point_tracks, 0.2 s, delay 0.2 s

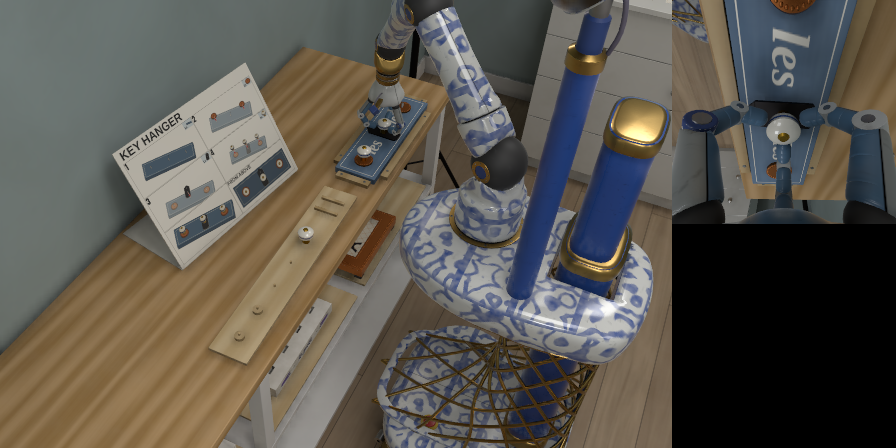R 127 -258 1967, -2 69 72, -60 -58 55, 40, tips 0 -28 133, 24 14 132, -24 14 133. Base. Camera 1265, 1 -70 -71
0: (385.9, 88.0, 1.881)
1: (390.1, 131.3, 1.951)
2: (375.8, 119.7, 1.984)
3: (0.000, -0.028, 0.133)
4: (0.024, 0.014, 0.132)
5: (-0.024, 0.014, 0.133)
base: (0.000, 0.000, 0.000)

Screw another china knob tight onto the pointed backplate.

0: (386.0, 88.1, 1.882)
1: (394.3, 125.3, 1.969)
2: (371.8, 125.8, 1.966)
3: (0.000, -0.028, 0.132)
4: (0.024, 0.013, 0.132)
